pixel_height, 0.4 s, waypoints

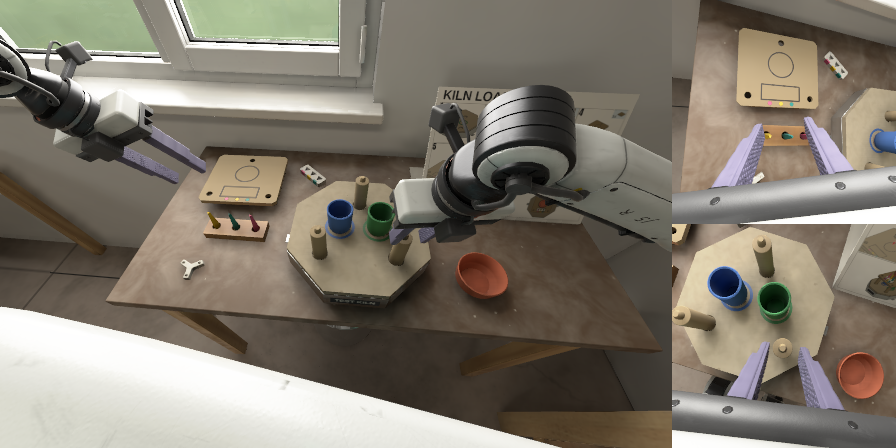R 129 362 247, -5 95 31, 100 3 8, 42. L -303 337 388, 29 89 35, 94 -34 8, 58. Base. Camera 524, 0 80 60, 100 0 0

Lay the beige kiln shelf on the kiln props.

R412218179502504526500 L181178157504495467511 B500500500
